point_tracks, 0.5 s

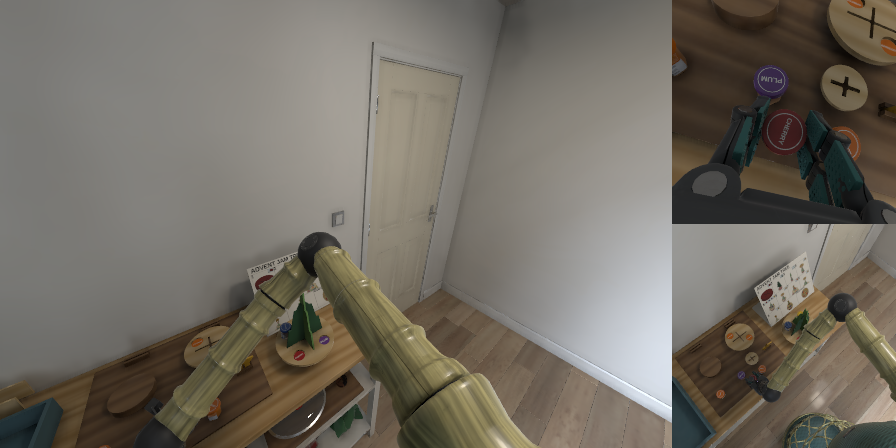R -432 551 617, -37 54 75, 78 -25 57, 42. Camera 828, 0 -92 -40
0: (170.6, 429.5, 0.527)
1: (164.6, 431.7, 0.599)
2: (191.3, 414.7, 0.635)

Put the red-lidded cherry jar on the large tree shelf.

0: (166.2, 421.7, 0.514)
1: (163.1, 423.3, 0.589)
2: (185.8, 409.2, 0.619)
